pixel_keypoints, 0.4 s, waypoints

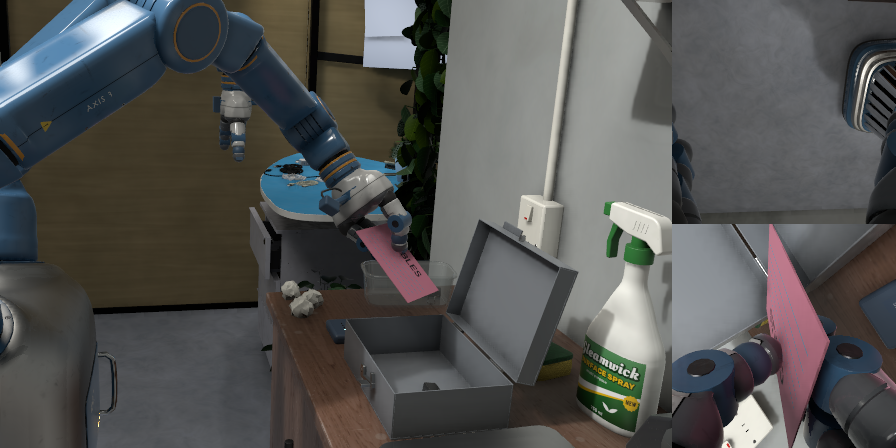R 80 28 1049, 56 82 -8, -63 49 61, 0, tips 0 -11 115, 15 9 120, -15 9 120. L -209 -161 1488, -5 97 26, 24 26 -94, 115, tips 0 72 116, 15 -71 117, -15 -71 117. Camera 449, 5 -97 -26

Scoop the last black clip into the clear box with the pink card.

R519432477558541467551547470t500506496i500496498m500496498 L400295500
